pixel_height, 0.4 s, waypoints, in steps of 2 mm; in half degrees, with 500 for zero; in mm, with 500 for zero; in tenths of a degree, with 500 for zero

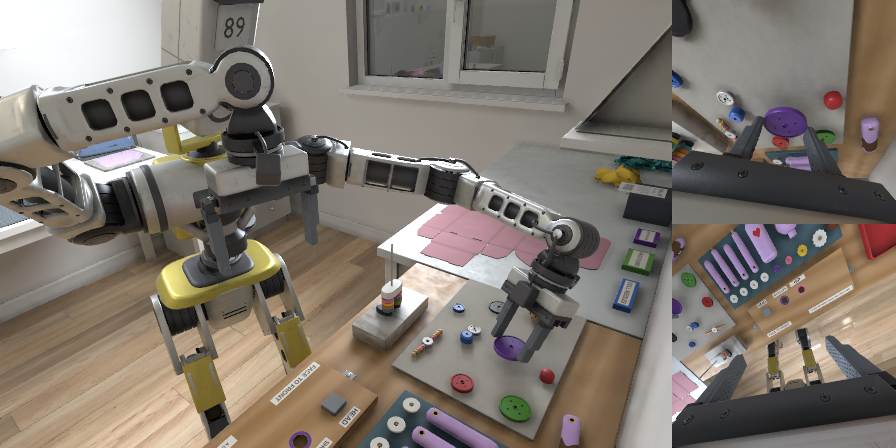R -100 263 463, 0 100 0, -85 0 -53, 110. L 278 534 563, -41 90 -15, 34 0 -94, 56. Base. Camera 1369, -3 45 89, 100 6 0

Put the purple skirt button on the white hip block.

R269247553 L457271474500500500490 B500500500
